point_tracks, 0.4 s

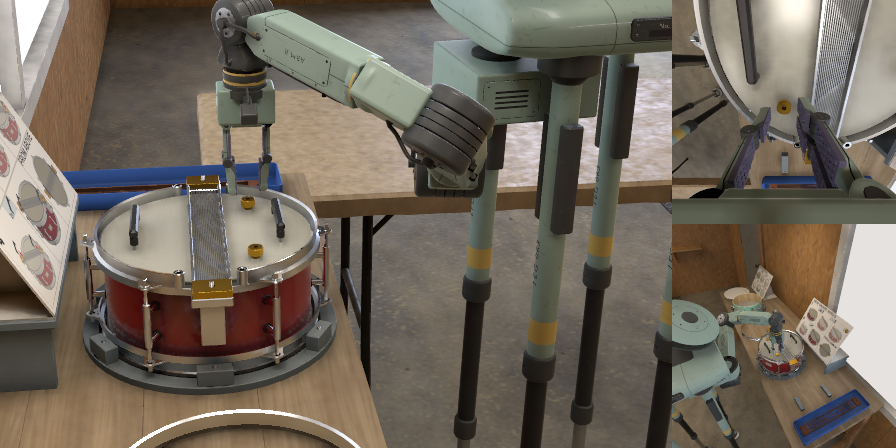R -134 -69 1698, -1 91 41, -99 5 -13, 33. Base. Camera 1658, 1 -91 -41
0: (244.5, 101.5, 1.649)
1: (264.0, 176.5, 1.701)
2: (228.7, 178.0, 1.695)
base: (0.000, 0.000, 0.000)

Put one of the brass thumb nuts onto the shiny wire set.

0: (244.7, 117.1, 1.658)
1: (264.0, 191.2, 1.711)
2: (228.9, 192.7, 1.704)
